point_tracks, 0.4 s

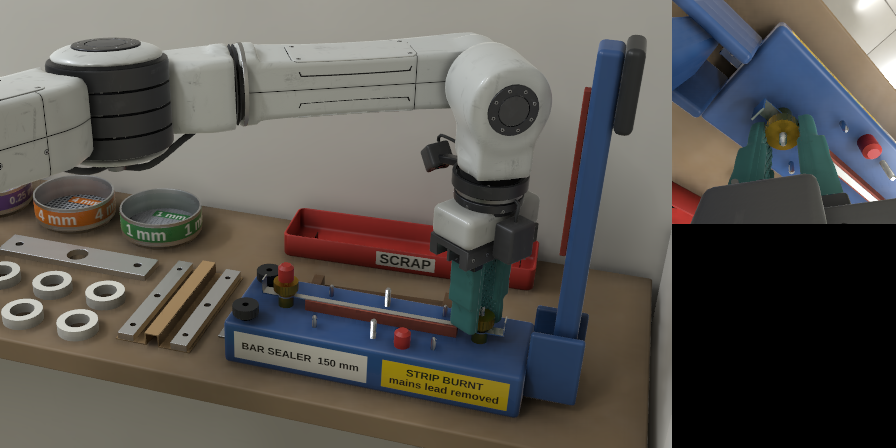R 137 85 981, -2 88 47, -78 28 -56, 23. Camera 618, 3 -88 -48
0: (487.0, 200.8, 0.925)
1: (491.2, 303.6, 0.994)
2: (460.1, 318.2, 0.969)

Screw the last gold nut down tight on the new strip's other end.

0: (487.5, 199.9, 0.926)
1: (492.6, 304.8, 0.991)
2: (459.3, 314.2, 0.975)
